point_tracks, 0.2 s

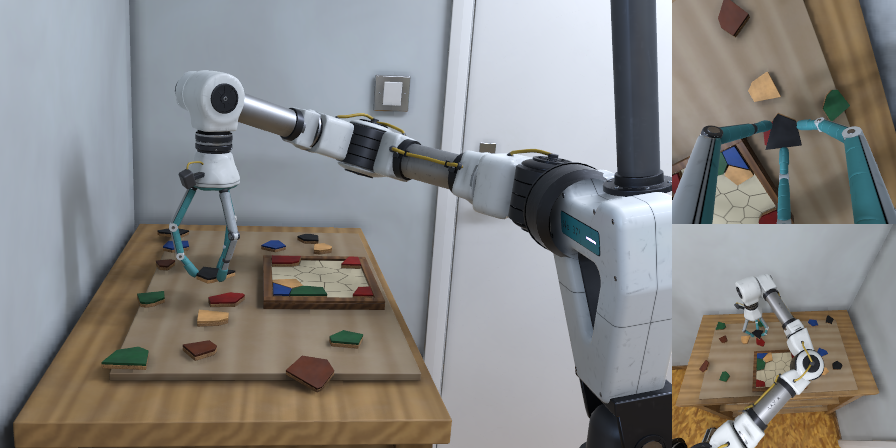R -209 78 1261, -5 97 25, -63 -23 74, 43, tips 0 -27 200, 24 15 200, -24 14 200. Base. Camera 476, 4 -97 -25
0: (212.2, 199.6, 1.231)
1: (221.0, 274.1, 1.238)
2: (202.0, 264.0, 1.285)
3: (0.000, -0.027, 0.200)
4: (0.024, 0.015, 0.200)
5: (-0.024, 0.014, 0.200)
base: (0.000, 0.000, 0.000)

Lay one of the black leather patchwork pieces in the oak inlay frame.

0: (245.7, 193.8, 1.283)
1: (253.2, 263.9, 1.296)
2: (236.6, 257.2, 1.330)
3: (0.000, -0.023, 0.199)
4: (0.020, 0.011, 0.199)
5: (-0.020, 0.011, 0.199)
